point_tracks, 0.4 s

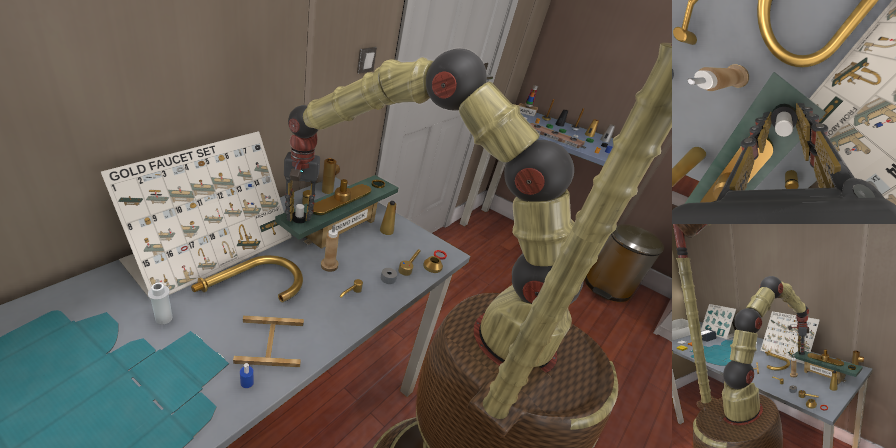R -106 -34 1229, -9 82 57, -99 -14 4, 40. Base. Camera 818, 9 -81 -57
0: (300.6, 175.2, 1.161)
1: (308.8, 212.9, 1.228)
2: (288.6, 210.0, 1.230)
base: (0.000, 0.000, 0.000)

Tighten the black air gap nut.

0: (300.2, 175.2, 1.162)
1: (302.9, 216.2, 1.212)
2: (294.5, 206.6, 1.250)
